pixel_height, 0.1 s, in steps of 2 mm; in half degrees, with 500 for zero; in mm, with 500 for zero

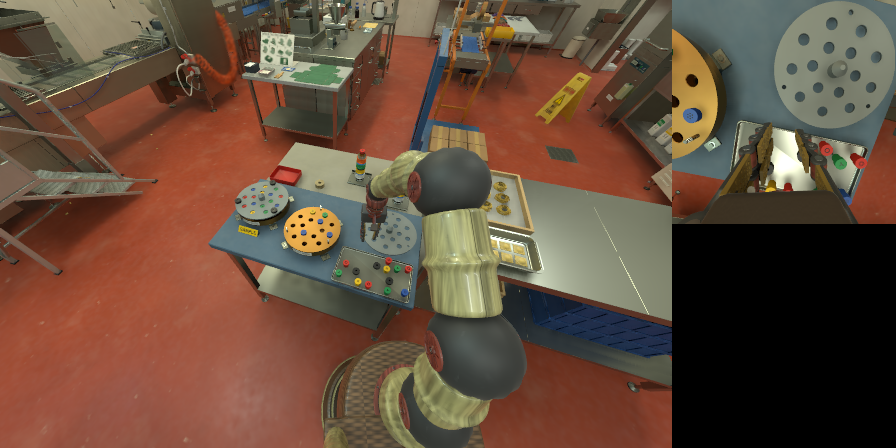R 143 794 555, 0 100 1, 100 0 -6, 36. Camera 1761, 0 79 61, 100 0 0

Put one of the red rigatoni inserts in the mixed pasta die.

R378241482499500499500
